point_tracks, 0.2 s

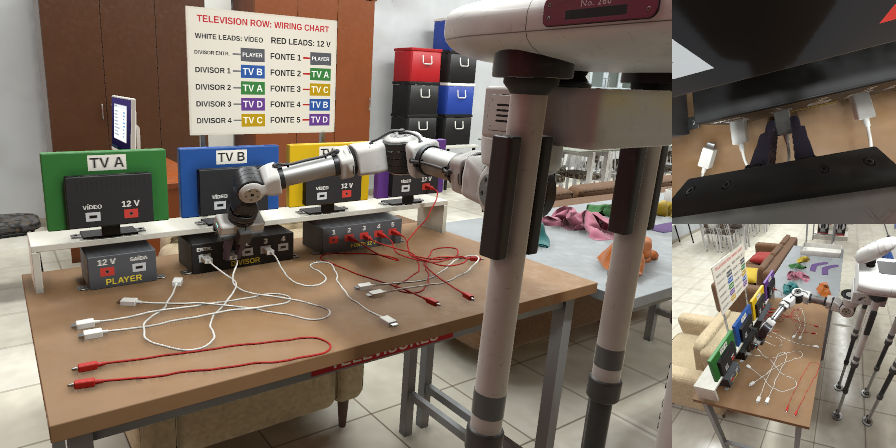R -259 74 1377, -29 72 63, 85 -10 51, 20. Base. Camera 467, 3 -97 -25
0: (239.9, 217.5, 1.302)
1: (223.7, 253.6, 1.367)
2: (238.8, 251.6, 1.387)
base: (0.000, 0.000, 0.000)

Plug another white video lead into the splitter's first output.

0: (240.0, 217.5, 1.302)
1: (220.8, 254.0, 1.363)
2: (241.6, 251.1, 1.391)
